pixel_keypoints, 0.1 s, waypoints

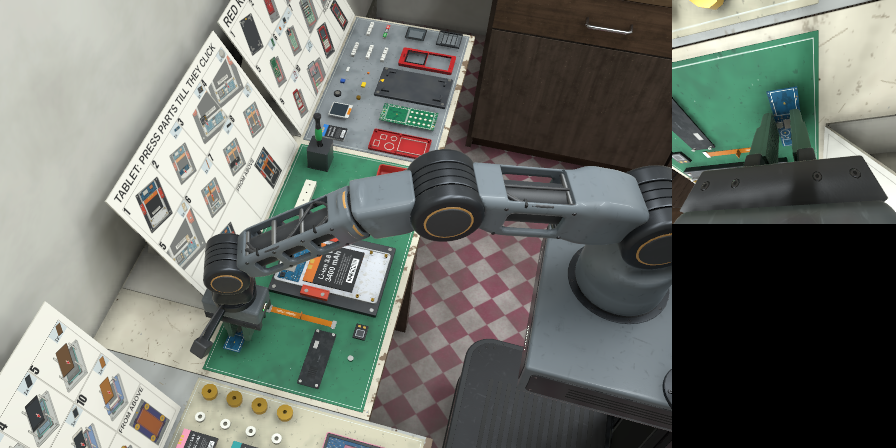R -159 172 1243, 1 60 80, -96 -22 18, 18. Base. Camera 1121, -1 -60 -80

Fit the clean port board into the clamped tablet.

R429555490444618491428612490 B500500500
